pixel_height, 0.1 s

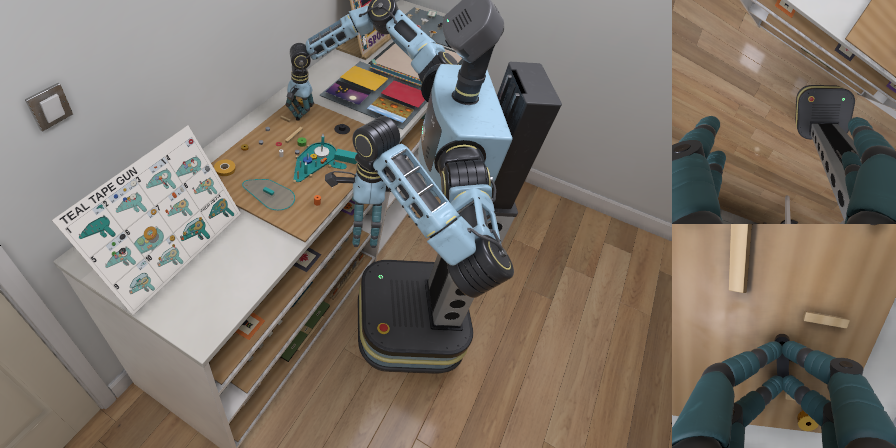R -76 1033 1465, -1 100 0, -93 -1 36, 0, tips 18 -9 130, 19 6 130, -19 5 130, -19 -7 130. L 106 767 701, 0 100 0, 2 0 100, 112, tips 19 66 131, 19 -66 131, -19 -66 131, -19 66 131. Base. Camera 1064, 4 75 66, 100 -6 0

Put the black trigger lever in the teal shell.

R300106051500502499500t500508497i500487494m500488494r500513494 L363217297 B500500500
